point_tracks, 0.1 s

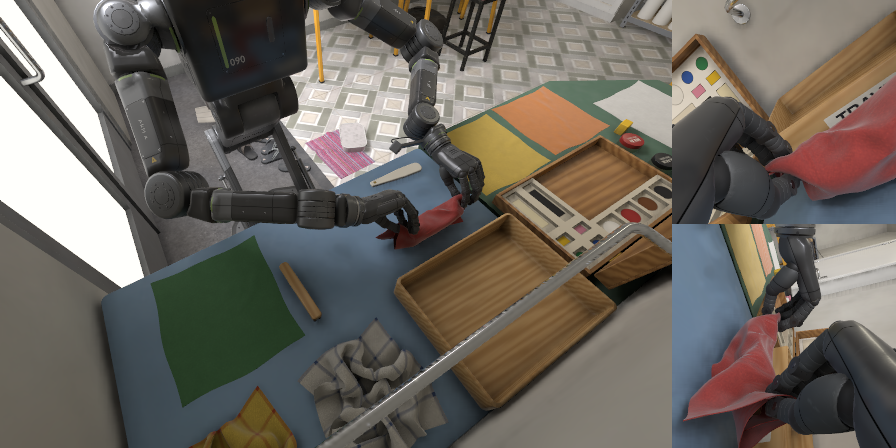R 152 8 704, 66 61 45, 64 -76 10, 0, tips 15 39 126, 22 50 126, 4 48 126, -13 47 122, -28 49 109. L 306 -55 778, 33 87 36, -41 -22 89, 0, tips 15 -42 123, 21 -56 125, 4 -56 124, -13 -52 122, -27 -54 109. Base. Camera 663, -2 -57 -82
0: (371.3, 191.0, 0.650)
1: (401.7, 230.3, 0.703)
2: (407.4, 223.3, 0.705)
3: (0.015, 0.039, 0.126)
4: (0.022, 0.050, 0.126)
5: (0.004, 0.048, 0.126)
6: (-0.013, 0.047, 0.122)
7: (-0.028, 0.049, 0.109)
10: (451.8, 153.1, 0.734)
11: (458.4, 199.6, 0.787)
12: (464.7, 200.9, 0.769)
13: (0.015, -0.042, 0.123)
14: (0.021, -0.056, 0.125)
15: (0.004, -0.056, 0.124)
16: (-0.013, -0.052, 0.122)
17: (-0.027, -0.054, 0.109)
base: (0.000, 0.000, 0.000)

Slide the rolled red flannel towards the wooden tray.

0: (368.3, 190.6, 0.661)
1: (398.8, 229.4, 0.713)
2: (404.4, 222.5, 0.715)
3: (0.016, 0.057, 0.120)
4: (0.020, 0.041, 0.122)
5: (0.005, 0.043, 0.124)
7: (-0.028, 0.050, 0.109)
10: (448.3, 152.9, 0.744)
11: (455.5, 199.1, 0.795)
12: (461.6, 200.3, 0.777)
13: (0.016, -0.047, 0.121)
14: (0.020, -0.052, 0.123)
15: (0.004, -0.054, 0.123)
